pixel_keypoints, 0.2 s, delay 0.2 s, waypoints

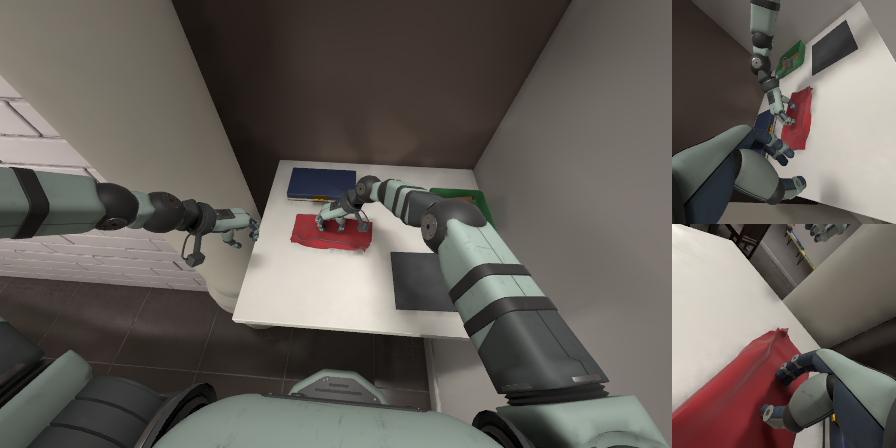R -14 13 792, 0 59 81, -99 -12 9, 36, tips 12 15 104, 20 63 105, 5 64 105, -8 34 55. L -215 39 608, 0 58 82, -77 52 -37, 24, tips 13 -21 104, 20 -58 106, 5 -58 105, -8 -34 56. Base. Head 5 54. Camera 671, 0 -58 -81

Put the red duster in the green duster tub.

R494467500504507500486503500t500500500i500500500m500500500r500500500 L392476501400531498419514503t500501500i500500500m500500500r500500500 B500500500 E498500
